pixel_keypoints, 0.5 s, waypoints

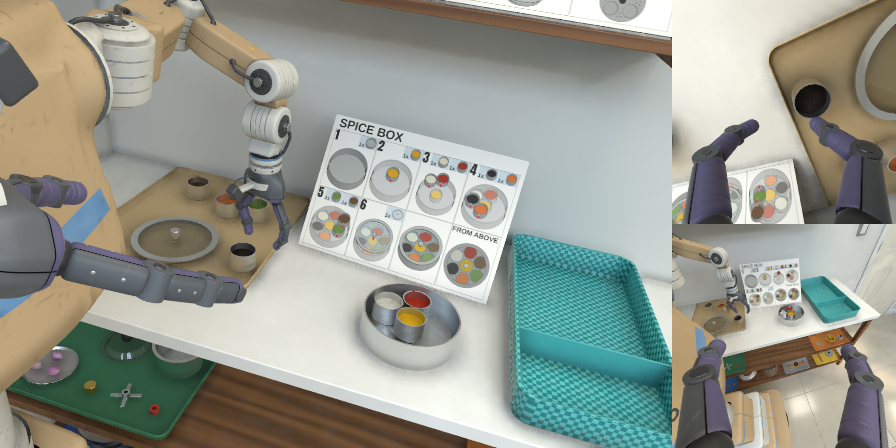R -129 9 360, 38 7 92, 82 43 -37, 126, tips 0 -74 146, 0 74 147. L -143 23 1069, -10 85 52, -80 -38 46, 57, tips 0 37 146, 0 -36 146. Base. Camera 659, 12 -86 -50

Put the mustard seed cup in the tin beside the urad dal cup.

R129504500235453500388599499 L408426513392495511421520506t500500500i500501500 B500500500
